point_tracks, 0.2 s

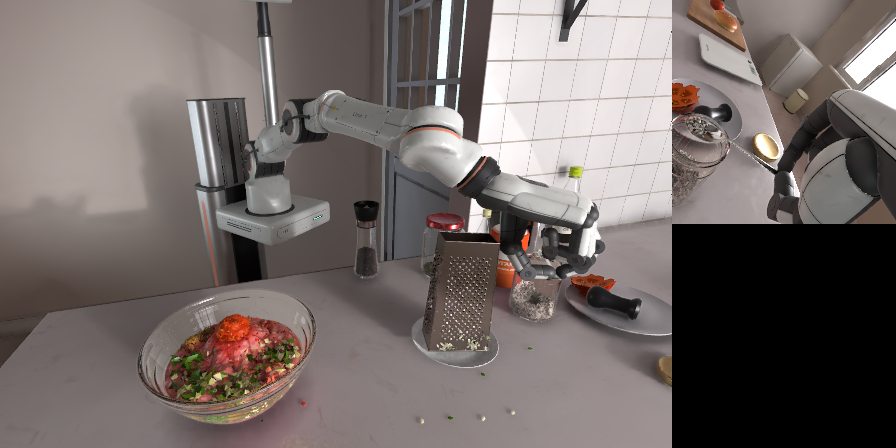R 339 87 534, 28 94 20, 91 -20 -37, 0, tips 25 56 154, 27 77 158, 9 64 90, -14 61 80, -32 59 73. Camera 408, -3 -93 -35
0: (544.1, 205.3, 0.510)
1: (549.4, 280.6, 0.537)
2: (564.3, 278.8, 0.530)
3: (0.025, 0.056, 0.154)
4: (0.027, 0.077, 0.158)
5: (0.009, 0.064, 0.090)
6: (-0.014, 0.061, 0.080)
7: (-0.032, 0.059, 0.073)

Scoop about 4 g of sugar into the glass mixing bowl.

0: (545.2, 204.0, 0.510)
1: (550.8, 279.8, 0.536)
2: (565.7, 277.9, 0.529)
3: (0.025, 0.064, 0.150)
4: (0.028, 0.067, 0.152)
6: (-0.014, 0.062, 0.079)
7: (-0.031, 0.059, 0.073)
